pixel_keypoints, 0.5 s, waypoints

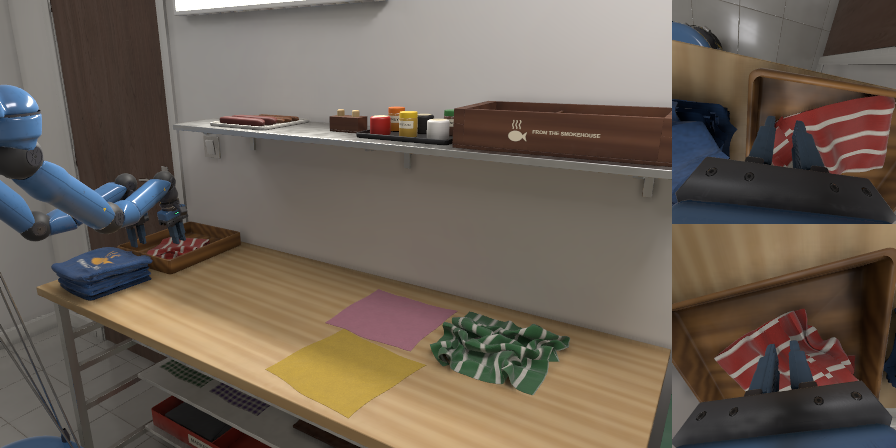R -575 54 1996, 11 90 41, -56 40 -73, 19. L -727 66 2005, 6 93 36, 57 -33 75, 26. Base. Camera 724, -2 -95 -30

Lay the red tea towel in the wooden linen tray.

R325476470339517473328527468 L304475515317515517304524512 B500500500
